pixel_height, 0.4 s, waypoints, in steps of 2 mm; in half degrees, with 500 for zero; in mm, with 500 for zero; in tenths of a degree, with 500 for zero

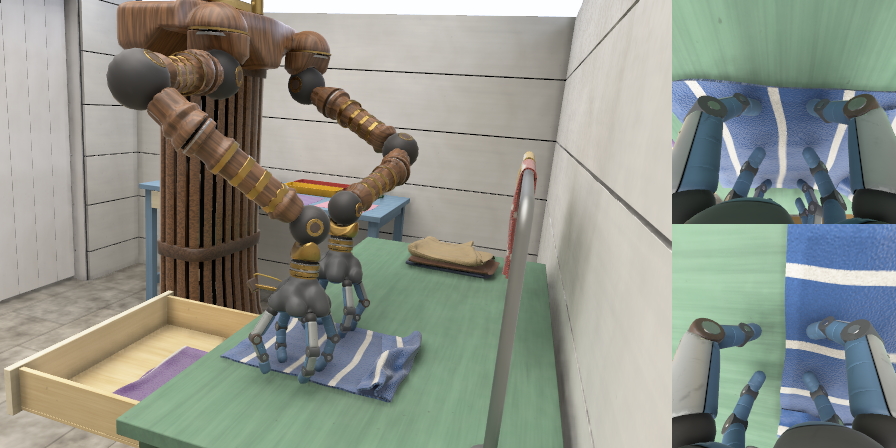R -51 516 982, -6 99 -16, 90 12 42, 94, tips 0 -56 179, 56 0 179, 0 57 178, -56 0 179. L 23 515 1192, -5 99 -16, 90 12 42, 93, tips 0 57 179, 56 0 178, 0 -57 179, -57 0 179. Base. Camera 1343, 2 22 98, 100 -7 0

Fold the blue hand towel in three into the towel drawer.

R292363413500500500493t500502500i498500500m501498500r502500500 L330323413500500500486t500494499i492500499m500507499r508500499 B500500500
